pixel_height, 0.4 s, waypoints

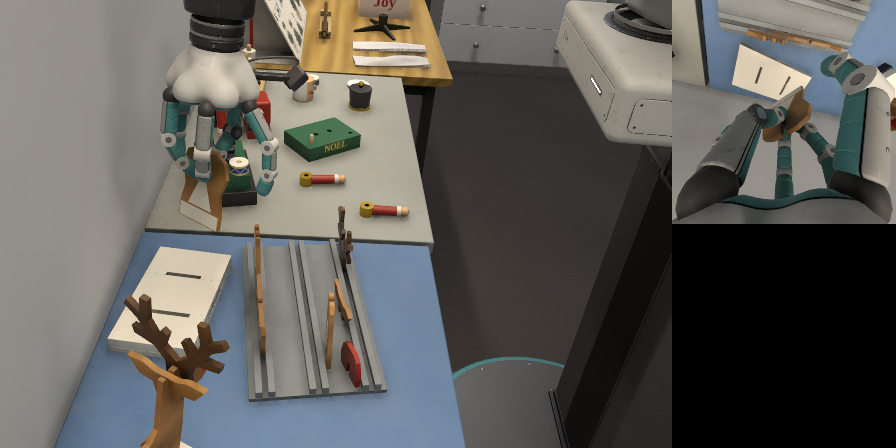R -131 415 707, -10 99 -12, -57 -16 -81, 4, tips 0 -6 146, 70 -23 147, 7 10 144, -7 10 144, -70 -23 147. Base. Camera 637, 3 57 82, 100 -6 0

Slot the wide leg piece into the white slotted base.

R166234131498446500496t500516489i500500500m493490492r507490492l500500500 B500500500
